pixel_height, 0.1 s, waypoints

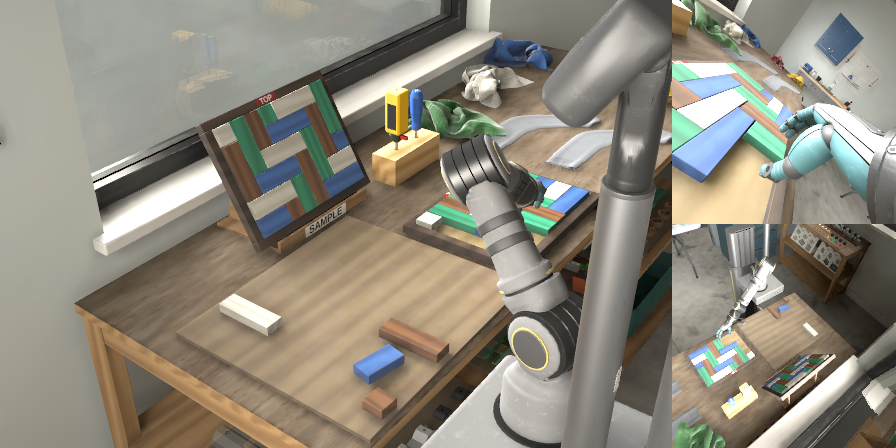R 366 880 1471, 7 95 30, 63 -27 73, 52, tips 12 7 105, 17 72 106, 4 72 105. Base. Camera 959, -2 52 85, 100 3 0

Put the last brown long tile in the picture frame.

R508228077497503500501t500500500i501499500m500500500 B500501500
